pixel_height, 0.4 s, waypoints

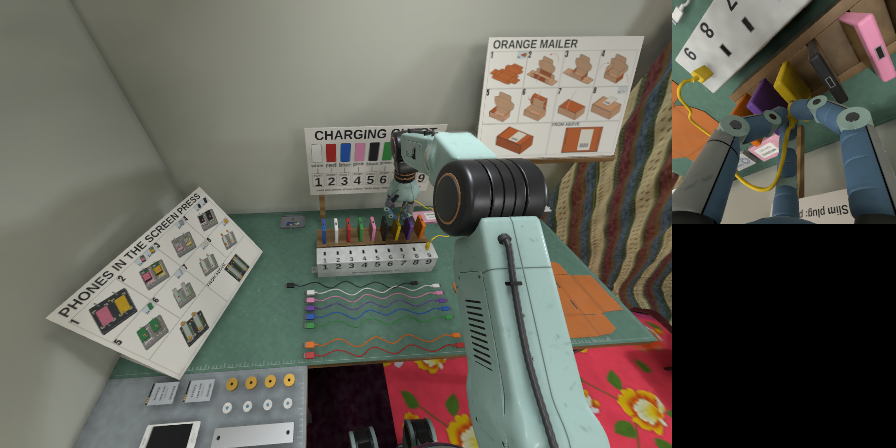R 217 543 579, 13 99 -3, -41 8 91, 1, tips 0 -3 145, 15 7 143, -3 6 146. Base. Camera 695, 0 71 71, 100 0 0

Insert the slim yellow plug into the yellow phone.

R400217144503491500525t500524482i474487481m529478471
